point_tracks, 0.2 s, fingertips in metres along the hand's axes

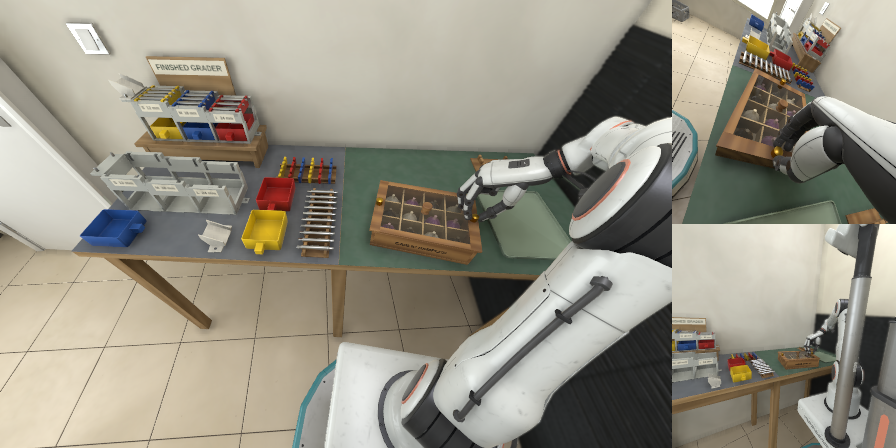R 397 -29 701, -9 66 75, -88 -41 25, 15, tips 19 50 176, 34 82 178, 9 89 177, -14 59 80, -31 58 73. Base. Camera 614, 0 -64 -77
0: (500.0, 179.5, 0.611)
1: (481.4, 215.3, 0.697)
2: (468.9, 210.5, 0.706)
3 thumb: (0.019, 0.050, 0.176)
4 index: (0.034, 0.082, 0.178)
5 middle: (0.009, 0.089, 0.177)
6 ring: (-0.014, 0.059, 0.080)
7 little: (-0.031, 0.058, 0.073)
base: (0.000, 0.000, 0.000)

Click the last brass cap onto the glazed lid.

0: (498.7, 178.2, 0.620)
1: (478.7, 214.8, 0.701)
2: (471.4, 212.1, 0.707)
3 thumb: (0.025, 0.075, 0.167)
4 index: (0.031, 0.069, 0.174)
5 middle: (0.008, 0.076, 0.172)
6 ring: (-0.015, 0.061, 0.080)
7 little: (-0.031, 0.059, 0.072)
